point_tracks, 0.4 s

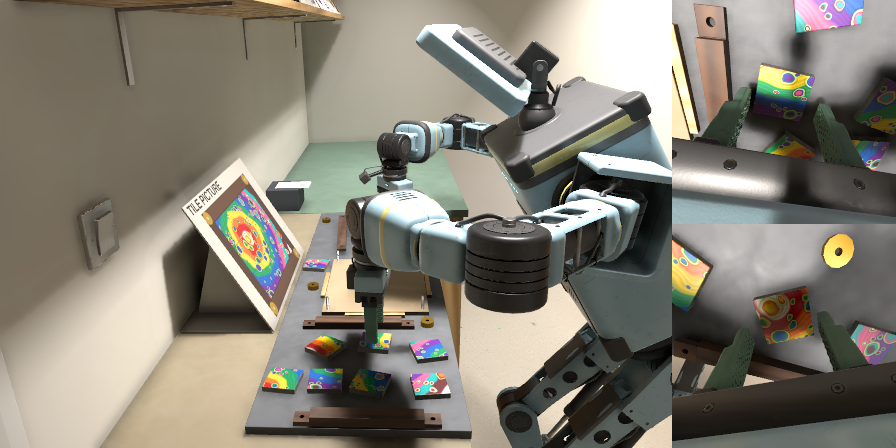R 163 -9 1519, 5 94 34, -44 -28 85, 63. L 70 183 989, 5 94 33, -21 33 -92, 63. Base. Camera 558, -5 -94 -33
0: (393.5, 177.7, 1.479)
1: (402.2, 224.1, 1.484)
2: (386.2, 215.7, 1.555)
10: (371.9, 263.6, 0.950)
11: (370.3, 336.9, 0.951)
12: (377.1, 313.7, 1.028)
base: (0.000, 0.000, 0.000)

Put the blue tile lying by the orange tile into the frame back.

10: (372.1, 271.6, 0.957)
11: (370.2, 344.4, 0.958)
12: (377.4, 320.9, 1.034)
